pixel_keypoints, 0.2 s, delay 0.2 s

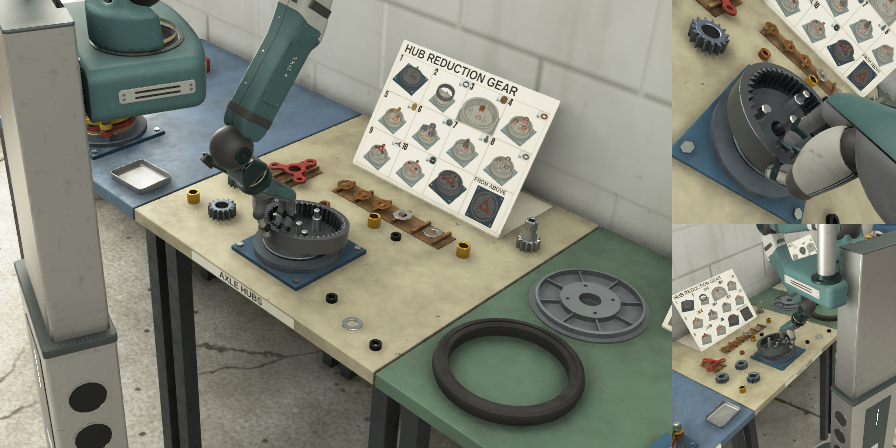R -122 16 1846, -11 87 48, 78 -23 59, 7, tips 15 40 122, 21 59 126, 10 63 126. Base. Camera 1084, 3 -84 -54

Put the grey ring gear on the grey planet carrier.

R431446499426530504434525501t509546465i497462477m495480490
